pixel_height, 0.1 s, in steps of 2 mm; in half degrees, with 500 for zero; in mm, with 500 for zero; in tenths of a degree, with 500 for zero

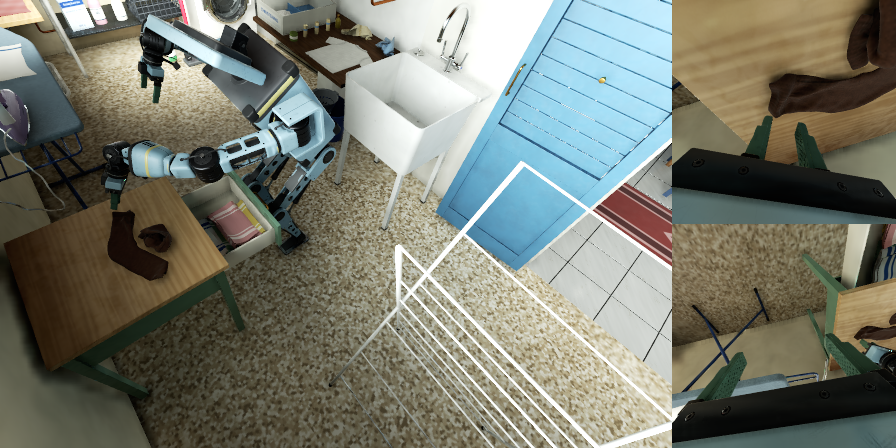R -674 844 1214, -32 91 -26, 63 0 -78, 110. L -720 1026 780, -28 88 -37, 25 -31 -92, 33. Base. Camera 1806, 8 81 59, 100 -10 0

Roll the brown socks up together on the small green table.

R149091481 L113199397500500500500
